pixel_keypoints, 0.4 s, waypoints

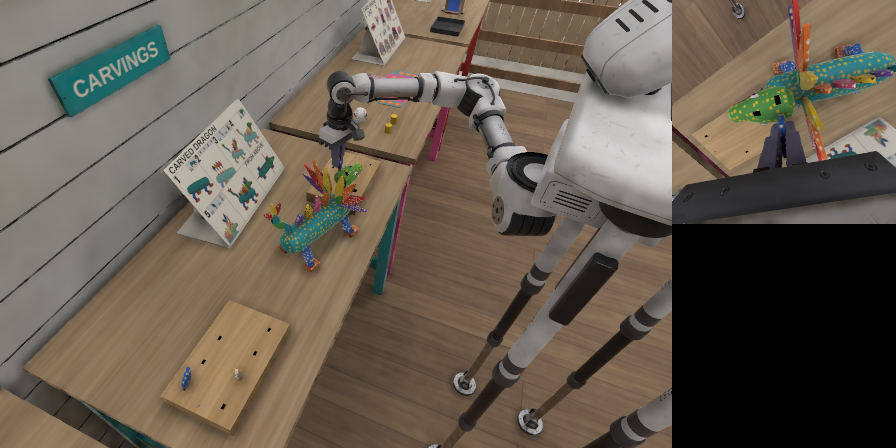R 4 -183 1144, -4 71 70, -66 51 -55, 7. Base. Camera 933, 2 -69 -72

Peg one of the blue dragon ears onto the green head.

R502351500506399507494411494 B500500500
